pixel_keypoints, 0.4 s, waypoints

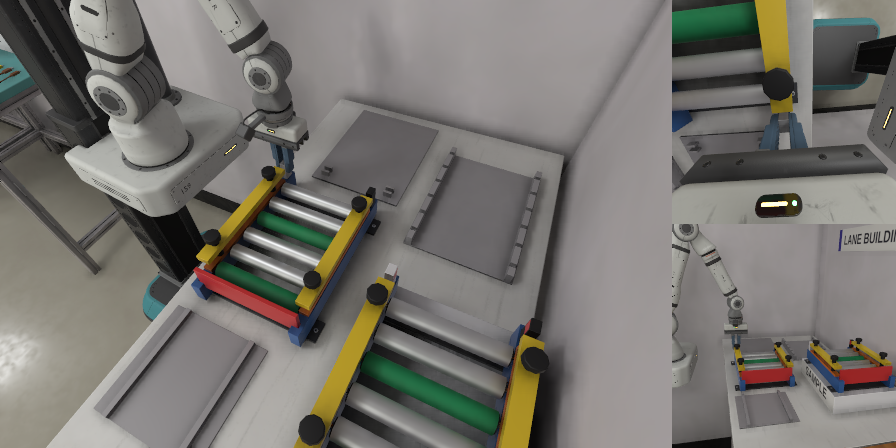R -112 -130 830, 3 63 78, -89 -33 31, 13. Base. Camera 1501, -3 -63 -78

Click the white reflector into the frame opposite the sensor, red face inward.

R440339497457413495439404500 B500500500
